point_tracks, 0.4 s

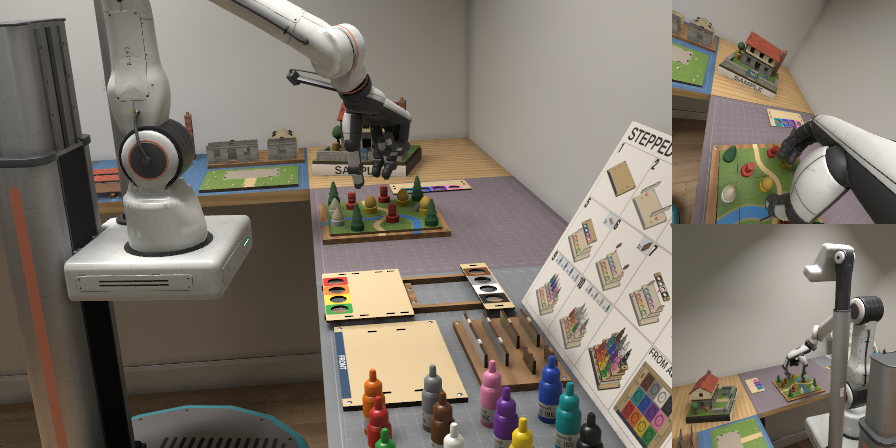R 70 -103 1516, 3 95 32, 58 -27 77, 62, tips 21 25 177, 34 109 178, 9 108 178, -14 57 94, -30 55 84. Base. Camera 464, -5 -95 -30
0: (368.3, 113.8, 1.478)
1: (358.0, 177.1, 1.484)
2: (380.0, 168.0, 1.548)
3: (0.021, 0.025, 0.177)
4: (0.034, 0.109, 0.178)
5: (0.009, 0.108, 0.178)
6: (-0.014, 0.057, 0.094)
7: (-0.030, 0.055, 0.084)
base: (0.000, 0.000, 0.000)

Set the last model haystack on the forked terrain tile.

0: (389.6, 83.1, 1.426)
1: (378.7, 148.9, 1.431)
2: (401.2, 140.6, 1.496)
3: (0.021, 0.024, 0.176)
5: (0.009, 0.109, 0.178)
